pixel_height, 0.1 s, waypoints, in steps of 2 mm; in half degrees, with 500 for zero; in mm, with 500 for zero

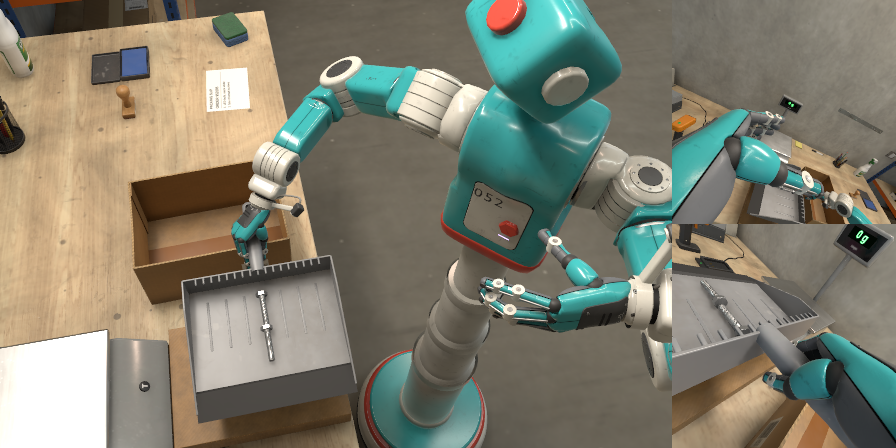R -122 869 527, 17 91 -37, -82 -7 -56, 5, tips 12 22 83, 17 50 86, 3 25 70, -5 20 58, -13 24 60. L 165 449 270, -64 16 75, 76 -4 65, 63, tips 10 8 81, 14 -69 82, 3 -70 83, -8 -70 80, -19 -69 68. Camera 1958, 1 82 57, 100 -1 0

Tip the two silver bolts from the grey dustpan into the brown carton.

R240181562499520501495t498509498i500493499m500498498r501499493l501501501 L518261754500500500500
